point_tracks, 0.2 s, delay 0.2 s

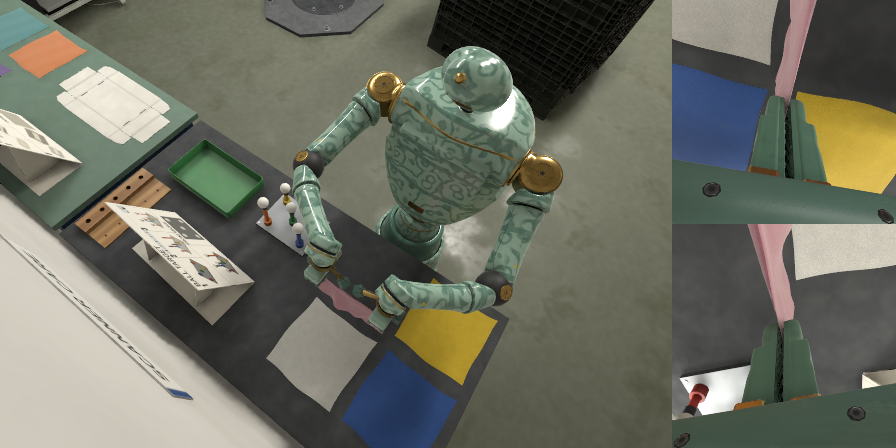R -38 154 1085, -3 46 89, -59 71 -39, 2. L 128 262 1032, -4 48 88, 60 -69 41, 2. Base. Camera 1227, 4 -47 -88
0: (322.2, 260.2, 0.978)
1: (324.4, 272.6, 1.089)
2: (319.8, 278.4, 1.080)
10: (387.9, 304.5, 0.927)
11: (382.8, 313.5, 1.037)
12: (378.4, 319.9, 1.028)
base: (0.000, 0.000, 0.000)

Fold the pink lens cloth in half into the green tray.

0: (322.2, 260.3, 0.978)
1: (324.2, 272.8, 1.089)
2: (319.9, 278.2, 1.081)
10: (387.8, 304.6, 0.927)
11: (382.6, 313.9, 1.036)
12: (378.7, 319.6, 1.028)
base: (0.000, -0.006, 0.000)
